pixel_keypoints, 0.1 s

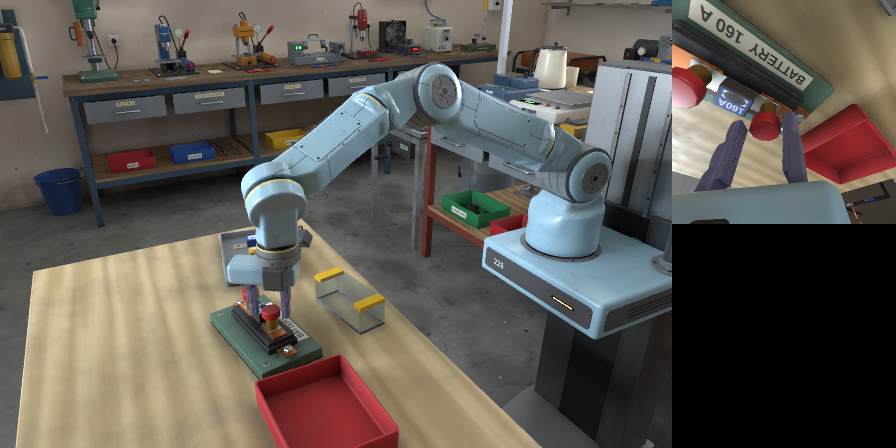R -86 136 838, 2 91 41, 99 4 -13, 40. Base. Camera 1399, -2 -91 -42

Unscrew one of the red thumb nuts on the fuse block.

R438529490430622505458639475 B500500500
